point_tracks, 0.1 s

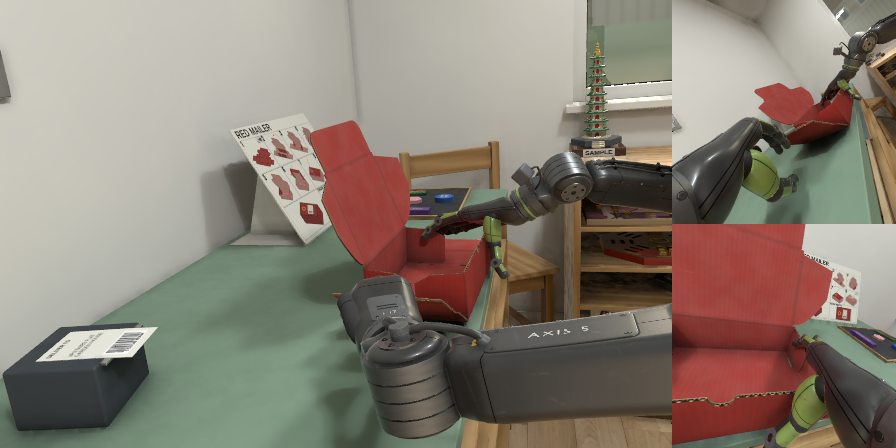R 216 66 983, -38 92 11, -65 -35 68, 96, tips 15 -36 106, 21 130 107, 3 131 108, -13 131 105, -31 124 85. L 62 129 641, 2 52 85, 14 84 -52, 39, tips 15 -20 124, 24 -74 125, 6 -74 125, -10 -41 66, -21 -39 59. Base. Camera 1132, -10 -96 -25
0: (487.6, 197.2, 0.969)
1: (486.7, 274.6, 0.944)
2: (433.7, 247.9, 1.022)
3: (0.015, -0.036, 0.106)
4: (0.021, 0.130, 0.107)
5: (0.003, 0.131, 0.108)
6: (-0.013, 0.131, 0.105)
7: (-0.031, 0.124, 0.085)
10: (397.1, 292.5, 0.539)
11: (394.5, 361.7, 0.626)
12: (384.4, 312.2, 0.657)
13: (0.015, -0.020, 0.124)
14: (0.024, -0.074, 0.125)
15: (0.006, -0.074, 0.125)
16: (-0.010, -0.041, 0.066)
17: (-0.021, -0.039, 0.059)
base: (0.000, 0.000, 0.000)

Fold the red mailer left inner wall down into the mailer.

0: (487.3, 199.1, 0.971)
1: (486.9, 276.3, 0.943)
2: (433.8, 250.3, 1.023)
4: (0.016, 0.132, 0.105)
5: (0.008, 0.122, 0.113)
7: (-0.031, 0.125, 0.084)
10: (396.8, 292.1, 0.540)
11: (394.2, 361.8, 0.627)
12: (384.2, 312.4, 0.658)
16: (-0.010, -0.041, 0.065)
17: (-0.021, -0.039, 0.058)
